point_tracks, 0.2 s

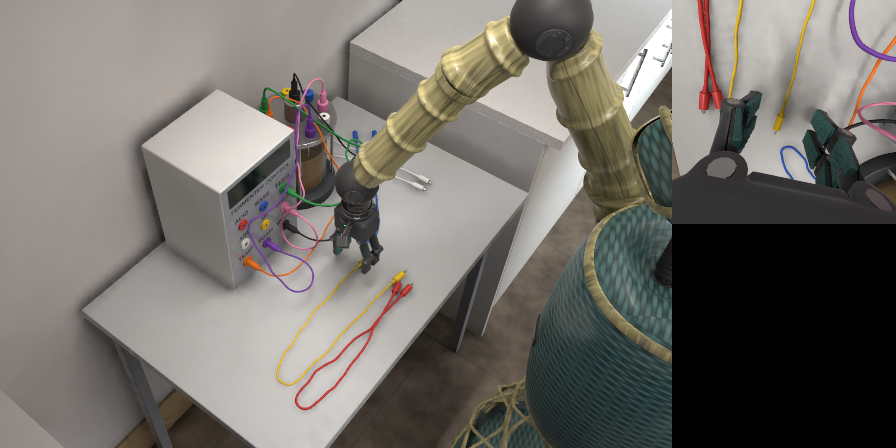R 44 63 1547, 1 62 78, -76 -50 41, 66. Base. Camera 1283, 2 -65 -76
0: (355.7, 217.2, 1.453)
1: (370.7, 262.4, 1.529)
2: (340.1, 241.7, 1.565)
base: (0.000, 0.000, 0.000)

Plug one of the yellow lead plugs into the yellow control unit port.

0: (356.2, 219.5, 1.458)
1: (371.0, 264.4, 1.535)
2: (340.4, 243.7, 1.570)
